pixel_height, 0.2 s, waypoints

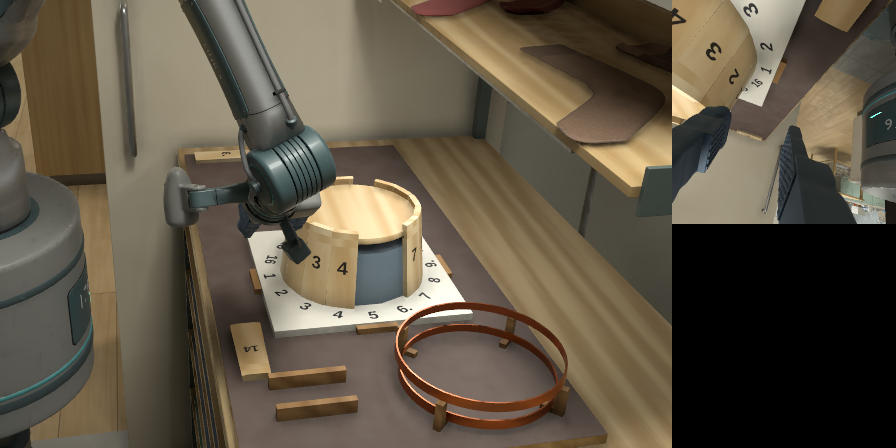R -90 535 1019, -23 65 72, -94 3 -33, 48. Base. Camera 701, 2 46 89, 100 -5 0

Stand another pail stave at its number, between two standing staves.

R233211175490482499500 B500500500
